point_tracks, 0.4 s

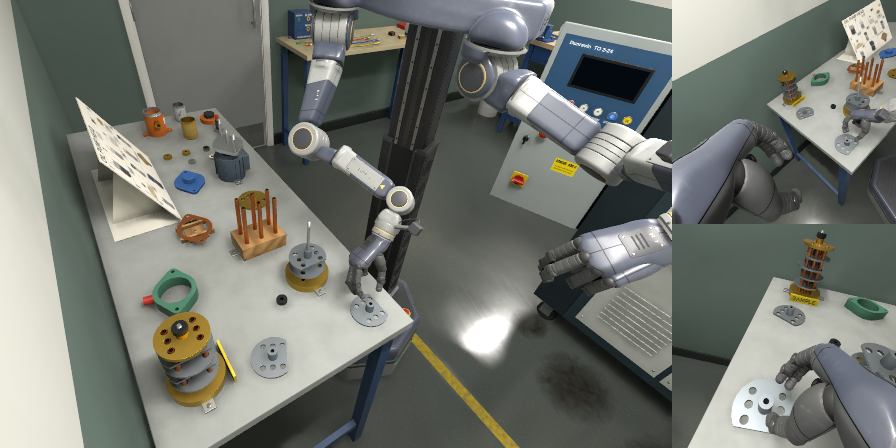R 85 166 928, 10 94 32, -91 22 -35, 36, tips 15 21 125, 23 73 126, 6 72 125, -10 40 66, -21 39 59. L 353 70 571, -16 48 86, 97 -10 23, 36, tips 15 -21 124, 23 -73 126, 6 -72 126, -10 -40 66, -21 -39 60. Base. Camera 1613, 8 -75 -66
0: (365.0, 244.9, 0.890)
1: (378.1, 285.6, 0.938)
2: (358.7, 291.8, 0.918)
3: (0.015, 0.021, 0.125)
4: (0.023, 0.073, 0.126)
5: (0.006, 0.072, 0.125)
6: (-0.010, 0.040, 0.066)
7: (-0.021, 0.039, 0.059)
10: (626.6, 232.5, 0.467)
11: (576.1, 265.3, 0.578)
12: (546.4, 270.0, 0.564)
13: (0.015, -0.021, 0.124)
14: (0.023, -0.073, 0.126)
15: (0.006, -0.072, 0.126)
16: (-0.010, -0.040, 0.066)
17: (-0.021, -0.039, 0.060)
base: (0.000, 0.000, 0.000)

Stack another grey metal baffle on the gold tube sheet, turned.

0: (364.6, 249.1, 0.894)
1: (377.8, 289.3, 0.942)
2: (358.5, 295.6, 0.923)
7: (-0.021, 0.039, 0.060)
10: (626.4, 232.4, 0.467)
11: (575.9, 265.3, 0.578)
12: (546.4, 270.0, 0.565)
13: (0.015, -0.022, 0.125)
15: (0.007, -0.073, 0.125)
17: (-0.022, -0.039, 0.059)
